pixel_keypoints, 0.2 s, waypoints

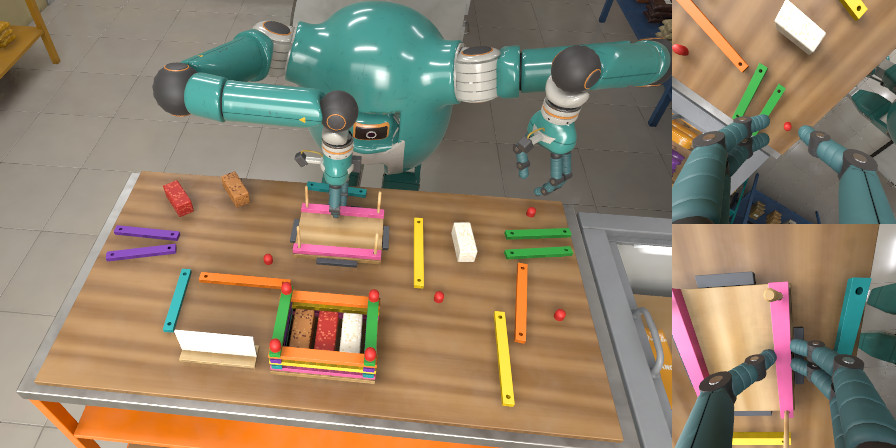R 2 -38 1108, -1 69 72, 11 -72 69, 14, tips 0 -17 145, 12 14 146, -12 14 147. L 377 -85 1006, 0 68 74, -54 -62 57, 31, tips 0 25 146, 12 -24 147, -12 -24 147. Base. Camera 839, 0 -67 -74

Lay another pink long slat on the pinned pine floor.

R500405500499476504500466496t500502500i500499500m500499500 L714354501685418502707443498t500500500i500500500m500500500 B500500500
